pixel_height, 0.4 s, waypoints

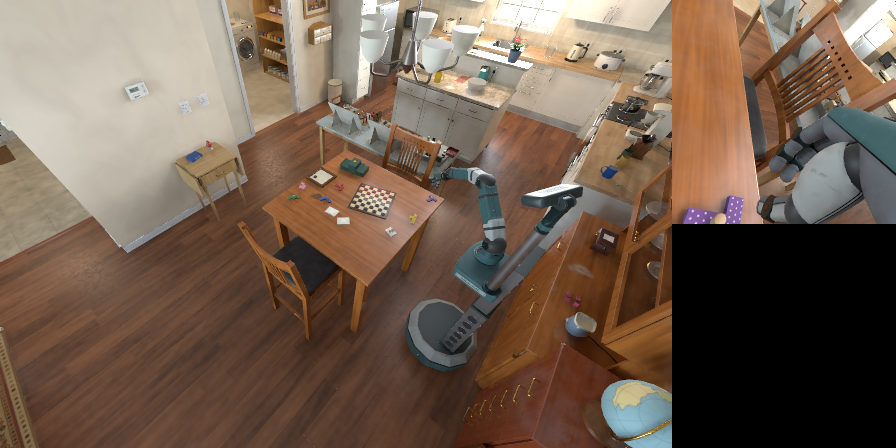R 757 1400 1606, 0 100 0, -15 0 99, 25, tips 15 27 124, 24 66 125, 7 67 126. Base. Camera 1535, 1 76 66, 100 -1 0

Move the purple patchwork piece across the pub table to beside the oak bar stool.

R431194048500500500499t500502500i500500500m500499500
